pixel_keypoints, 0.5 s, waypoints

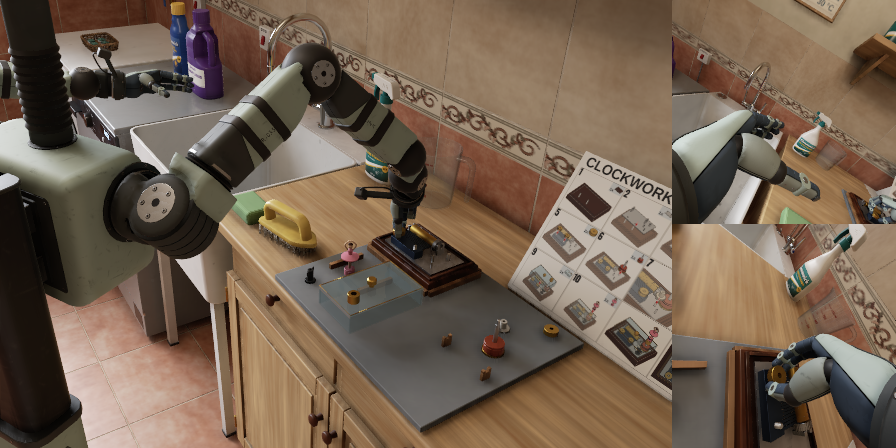R 129 12 1340, -4 86 51, 20 -49 85, 18, tips 11 22 104, 20 52 105, 5 54 105, -9 36 47. L -356 -307 1461, 93 32 -19, -33 47 -82, 81, tips 13 10 103, 18 -89 104, 3 -89 105, -11 -90 102. Base. Camera 761, 3 -86 -51

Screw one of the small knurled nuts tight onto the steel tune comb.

R565429500556509509566506490t504515497i499494498m500494498r500499500 L296274500330306500353286500 B500500500
